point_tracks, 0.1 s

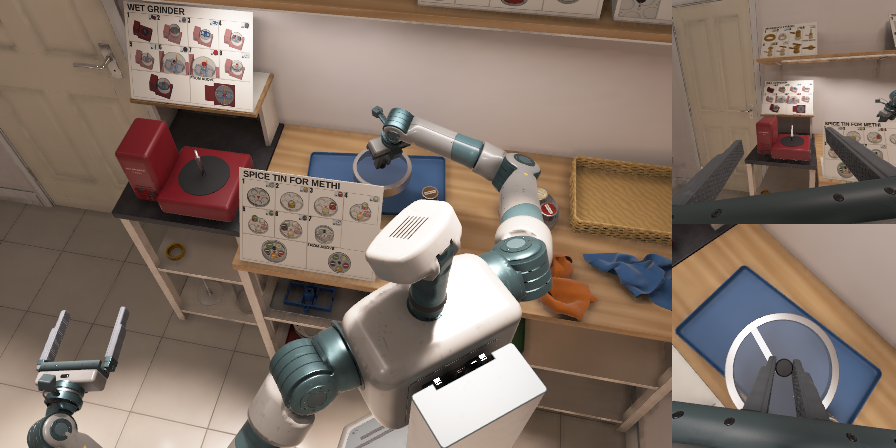R 144 -192 1849, -10 30 95, 90 -38 21, 25. L -524 199 1285, 4 -77 64, 98 -8 -16, 128. Base. Camera 1526, -6 -59 -81
0: (388.2, 144.9, 1.735)
1: (374.8, 163.8, 1.844)
2: (387.6, 158.6, 1.854)
10: (75.1, 366.0, 1.208)
11: (124.7, 313.0, 1.273)
12: (61.8, 316.9, 1.297)
base: (0.000, 0.000, 0.000)

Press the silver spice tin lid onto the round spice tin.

0: (412.4, 149.0, 1.720)
1: (400.4, 166.2, 1.832)
2: (410.2, 163.2, 1.837)
10: (75.2, 366.0, 1.208)
11: (124.8, 313.0, 1.273)
12: (61.8, 316.9, 1.297)
